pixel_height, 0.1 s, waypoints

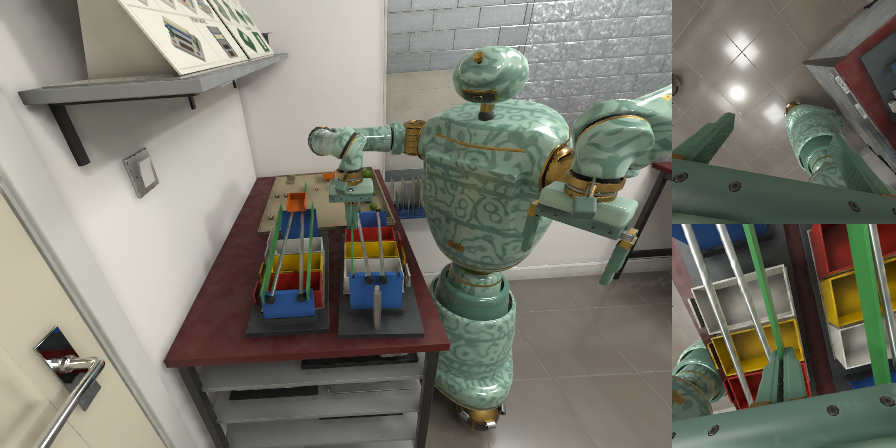R 16 428 734, -1 100 -8, -100 0 4, 3. L 365 343 433, -1 100 0, -60 0 80, 110. Base. Camera 592, -3 50 87, 100 6 0

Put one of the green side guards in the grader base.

R351225158501499500497 L563258250500500499500 B500500500
